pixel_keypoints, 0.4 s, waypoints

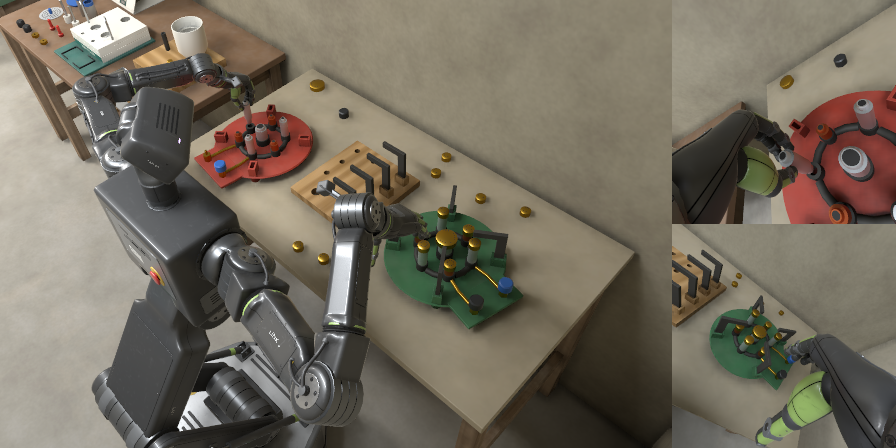R 112 42 1179, 6 64 76, 72 -55 41, 96, tips 15 -12 123, 21 106 124, 4 106 125, -13 107 122, -28 104 102. L -283 -370 1822, 8 64 76, -54 67 -50, 14, tips 15 -33 124, 24 -64 125, 5 -59 125, -10 -42 56, -22 -42 51. Base. Camera 2082, -6 -65 -76

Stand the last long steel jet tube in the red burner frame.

R555470500534554500574506500 L400274502407325504411319500t501477491i498513496m500510495r499499500l500500500 B500500500
